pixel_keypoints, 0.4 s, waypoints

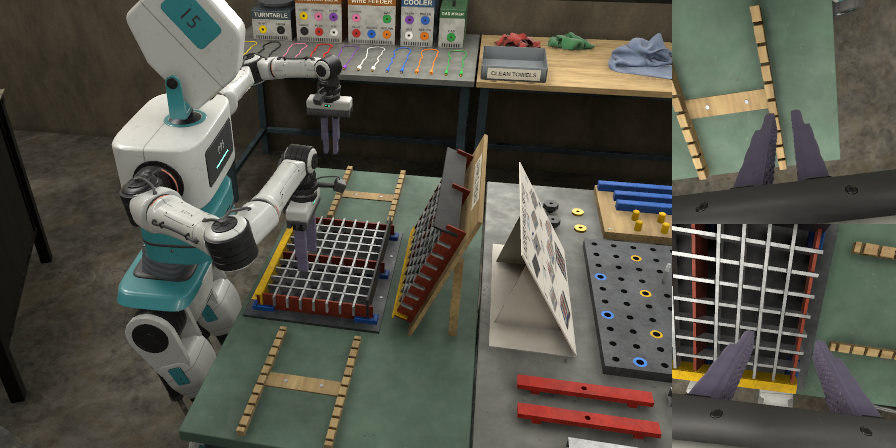R -68 76 1587, 3 84 55, -21 54 -81, 70. L -15 -231 2050, 3 84 54, -98 -9 19, 18. Base. Camera 1082, -2 -84 -54

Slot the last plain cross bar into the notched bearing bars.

R457518453465565455455601453 L493333500488386500500387500 B500500500
